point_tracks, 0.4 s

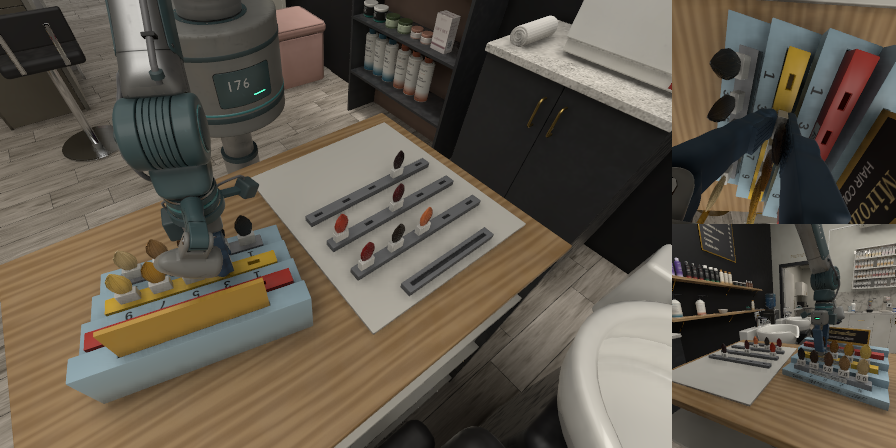R -182 66 546, -2 65 76, 37 71 -60, 11. Base. Camera 551, 2 -65 -76
0: (199.6, 214.0, 0.455)
1: (218.8, 257.1, 0.555)
2: (222.1, 272.3, 0.536)
base: (0.000, 0.000, 0.000)

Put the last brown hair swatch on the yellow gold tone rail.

0: (201.8, 217.7, 0.461)
1: (220.6, 260.3, 0.561)
2: (223.6, 274.1, 0.544)
